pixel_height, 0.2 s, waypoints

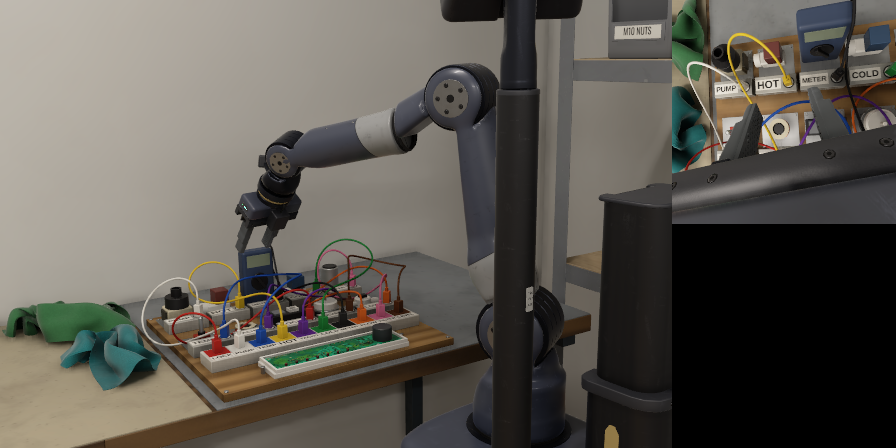R -168 364 1482, -37 82 45, 77 0 64, 50. Base. Camera 547, -1 22 98, 100 3 0

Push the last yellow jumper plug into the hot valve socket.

R254233201500500500500 B500500500
